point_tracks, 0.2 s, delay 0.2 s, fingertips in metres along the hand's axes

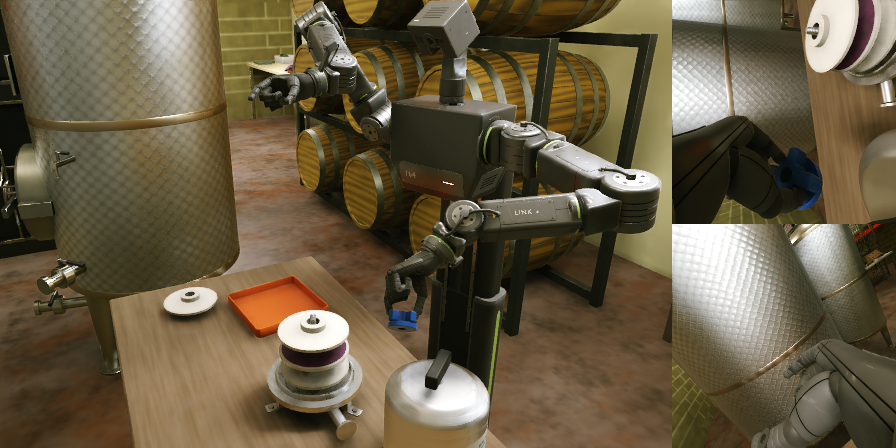R -130 -248 1041, -27 60 -75, -96 -14 24, 44, tips 13 1 105, 12 78 106, 5 37 62, -8 34 56, -18 33 50. L 115 160 919, -12 92 -37, 98 6 -18, 14, tips 13 -20 104, 12 -55 105, 5 -38 53, -9 -35 47, -18 -35 43. Camera 802, -1 -92 -38
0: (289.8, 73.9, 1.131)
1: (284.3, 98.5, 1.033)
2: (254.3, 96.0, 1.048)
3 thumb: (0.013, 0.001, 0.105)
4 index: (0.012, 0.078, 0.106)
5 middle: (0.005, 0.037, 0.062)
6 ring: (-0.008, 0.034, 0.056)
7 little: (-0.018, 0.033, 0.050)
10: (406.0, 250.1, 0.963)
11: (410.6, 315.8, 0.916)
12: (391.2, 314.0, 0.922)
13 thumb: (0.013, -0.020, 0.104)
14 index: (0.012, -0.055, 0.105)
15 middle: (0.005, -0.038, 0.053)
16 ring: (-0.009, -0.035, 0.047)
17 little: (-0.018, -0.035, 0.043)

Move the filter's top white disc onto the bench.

0: (298.5, 129.7, 1.117)
1: (330.1, 174.6, 1.082)
2: (300.9, 184.4, 1.081)
3 thumb: (0.013, 0.002, 0.105)
4 index: (0.013, 0.078, 0.106)
5 middle: (0.005, 0.037, 0.063)
7 little: (-0.018, 0.032, 0.050)
10: (406.1, 250.2, 0.963)
11: (406.7, 315.5, 0.917)
12: (395.2, 314.5, 0.921)
13 thumb: (0.014, -0.035, 0.100)
14 index: (0.015, -0.038, 0.100)
15 middle: (0.005, -0.037, 0.053)
